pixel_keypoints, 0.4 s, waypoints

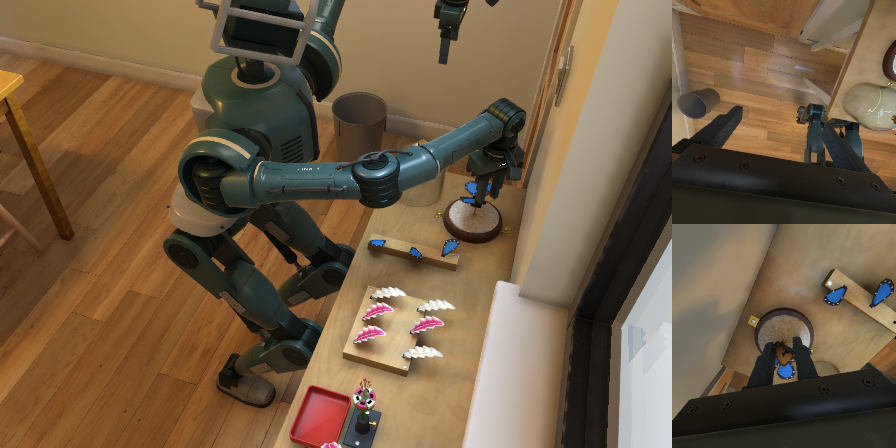R 334 -65 1399, 0 69 72, -91 29 -28, 25. L 283 -445 1597, 0 70 72, -34 67 -66, 110. Base. Camera 1084, 0 -70 -72

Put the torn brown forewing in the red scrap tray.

R621431437625498434609506435 L617168500 B500500500
